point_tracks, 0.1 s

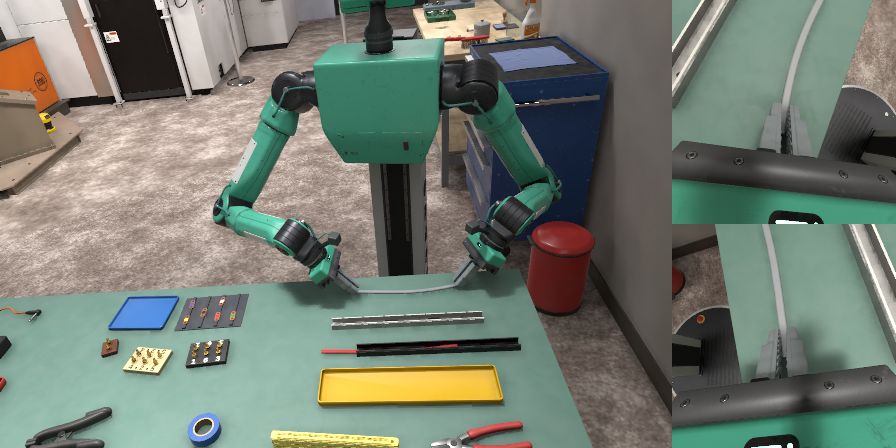R 44 162 1252, 73 62 29, -15 56 -82, 7. L 309 141 1227, -52 77 36, -20 -52 83, 7. Camera 833, -12 -83 -54
0: (317.5, 258.3, 1.217)
1: (352.7, 283.2, 1.263)
2: (351.5, 290.1, 1.241)
10: (488.8, 243.0, 1.183)
11: (456.3, 276.2, 1.238)
12: (460.6, 282.7, 1.215)

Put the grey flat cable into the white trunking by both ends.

0: (317.1, 251.7, 1.194)
1: (351.6, 279.1, 1.239)
2: (350.7, 284.3, 1.222)
10: (488.5, 236.6, 1.158)
11: (457.2, 272.1, 1.212)
12: (460.4, 277.0, 1.195)
